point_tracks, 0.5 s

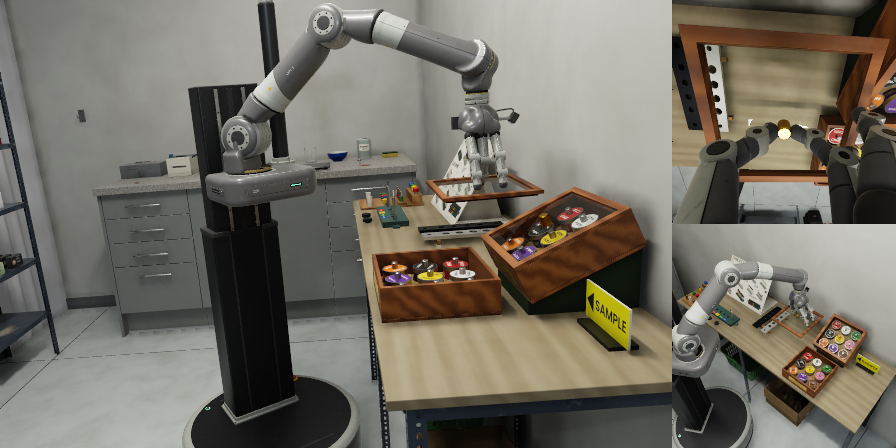R 361 -122 1353, 9 97 22, 1 22 -97, 13, tips 0 -19 175, 30 96 175, 0 17 177, -30 99 175. Base. Camera 439, -8 -97 -23
0: (477.0, 126.6, 1.326)
1: (476.6, 173.9, 1.369)
2: (480.0, 175.6, 1.337)
3: (0.000, -0.019, 0.175)
4: (0.030, 0.096, 0.175)
5: (0.000, 0.017, 0.177)
6: (-0.030, 0.099, 0.175)
base: (0.000, 0.000, 0.000)

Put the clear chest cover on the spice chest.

0: (445.7, 130.5, 1.257)
1: (446.5, 180.5, 1.294)
2: (448.2, 181.7, 1.274)
3: (0.000, 0.008, 0.161)
4: (0.030, 0.094, 0.176)
5: (0.000, -0.024, 0.153)
6: (-0.030, 0.096, 0.176)
